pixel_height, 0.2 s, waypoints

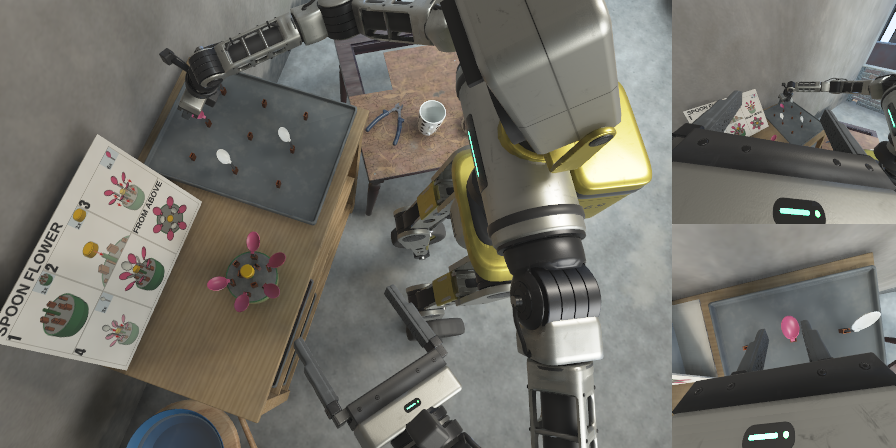R -344 1008 610, -43 89 13, 30 0 95, 46. L 17 535 52, -53 16 83, 84 19 50, 110. Base. Camera 1113, 0 96 30, 100 0 0

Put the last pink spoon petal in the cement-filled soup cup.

R190102102500502500500 L349322578 B500500500
